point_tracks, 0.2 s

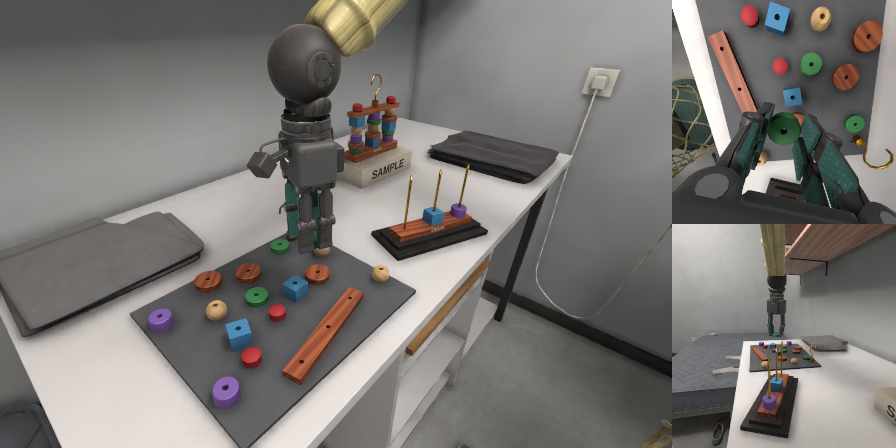R -40 11 544, -1 86 51, -43 -47 77, 34. Camera 1204, 1 -86 -52
0: (306.0, 154.3, 0.483)
1: (315.2, 239.3, 0.523)
2: (301.7, 222.0, 0.565)

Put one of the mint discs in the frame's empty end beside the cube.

0: (335.2, 134.6, 0.507)
1: (341.0, 215.8, 0.551)
2: (328.9, 203.6, 0.585)
